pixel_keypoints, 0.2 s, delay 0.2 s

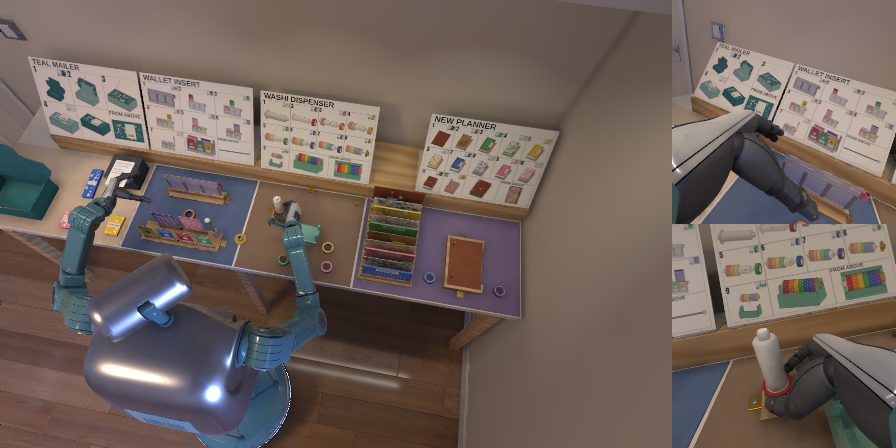R -212 -54 1641, -63 -11 77, 58 -73 36, 22, tips 15 22 124, 15 73 125, 6 45 63. L -658 -125 1457, 71 -11 69, 49 78 -38, 96, tips 15 12 123, 21 -106 124, 4 -106 125. Base. Camera 1482, 0 -44 -90

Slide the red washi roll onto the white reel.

R461482501439485500448470502t500497500i500503500m500500500 L268446500i500500500m500500500 B500500500
